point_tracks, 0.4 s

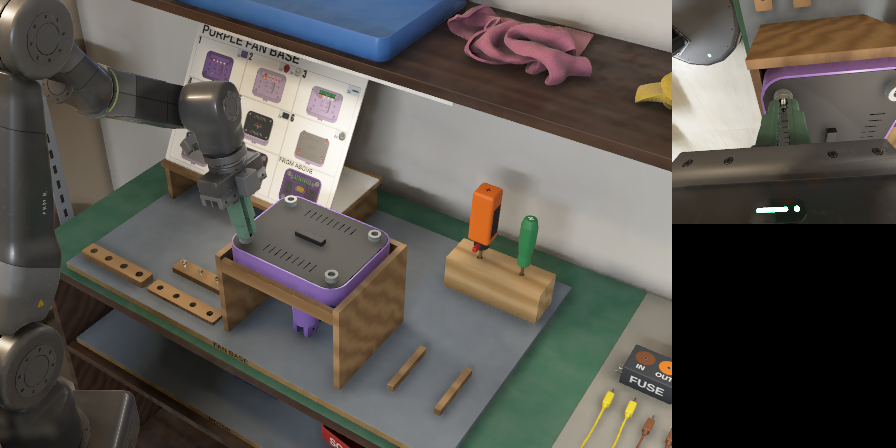R -150 8 1453, 18 85 50, 57 -51 65, 8. Camera 1908, -1 -79 -61
0: (227.6, 164.7, 1.393)
1: (239.7, 232.4, 1.444)
2: (250.5, 223.8, 1.462)

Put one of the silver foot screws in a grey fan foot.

0: (227.5, 157.0, 1.385)
1: (239.4, 225.5, 1.435)
2: (249.9, 217.3, 1.453)
